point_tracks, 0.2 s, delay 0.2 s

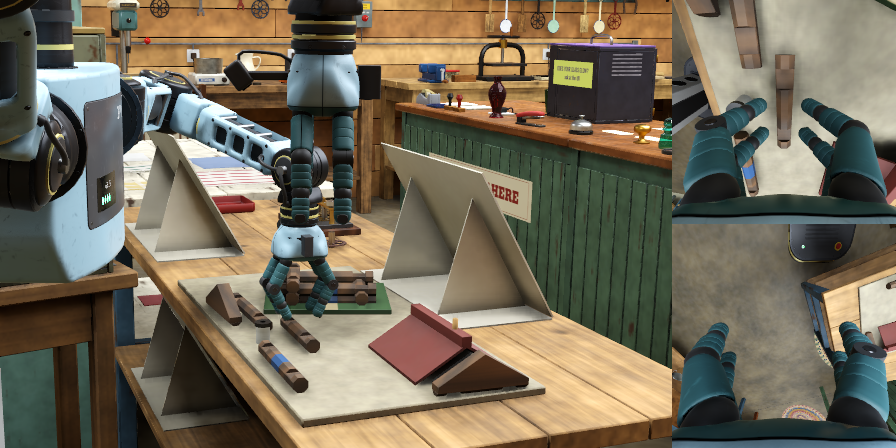R -13 -27 967, -1 98 20, 0 -20 98, 112, tips 19 -66 131, 19 66 131, -19 66 131, -19 -66 131. L -59 130 1611, -2 98 20, 94 -5 34, 35, tips 19 26 131, 19 -26 131, -19 -25 131, -19 25 131. Base. Camera 516, 1 -98 -20
0: (322.4, 66.5, 0.943)
1: (320.5, 207.8, 0.903)
2: (321.9, 183.4, 1.032)
3: (0.019, -0.066, 0.131)
4: (0.019, 0.066, 0.131)
5: (-0.019, 0.066, 0.131)
6: (-0.019, -0.066, 0.131)
10: (298.3, 231.2, 1.587)
11: (314.2, 304.5, 1.620)
12: (280.9, 307.3, 1.601)
13: (0.019, 0.026, 0.131)
14: (0.019, -0.026, 0.131)
15: (-0.019, -0.025, 0.131)
16: (-0.019, 0.025, 0.131)
base: (0.000, 0.000, 0.000)

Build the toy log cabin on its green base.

0: (322.5, 66.6, 0.943)
1: (320.7, 207.9, 0.903)
2: (322.0, 183.5, 1.032)
10: (298.2, 253.3, 1.595)
11: (314.1, 325.7, 1.628)
12: (281.2, 328.8, 1.609)
13: (0.019, 0.025, 0.131)
16: (-0.019, 0.026, 0.131)
